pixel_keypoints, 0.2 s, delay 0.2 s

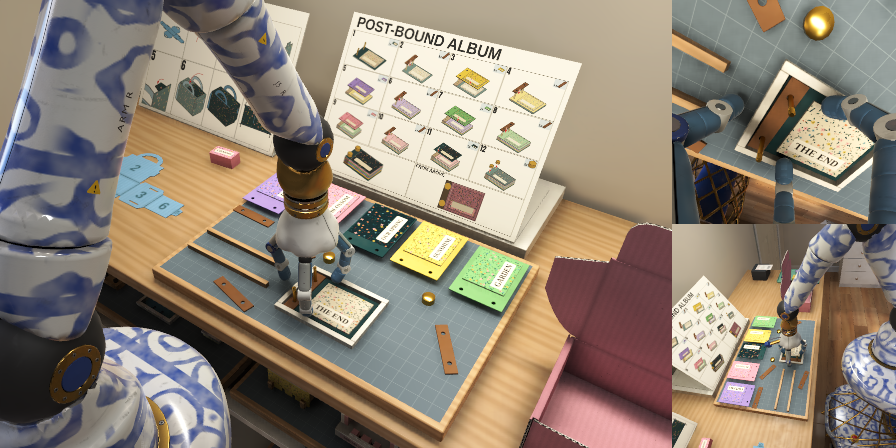R -39 91 858, 0 77 63, 84 35 -43, 75, tips 0 -46 146, 38 22 146, -40 23 147. Base. Camera 658, 0 -78 -63

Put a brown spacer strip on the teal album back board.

R471475480446553482502588482t500500500i504502501m500500500
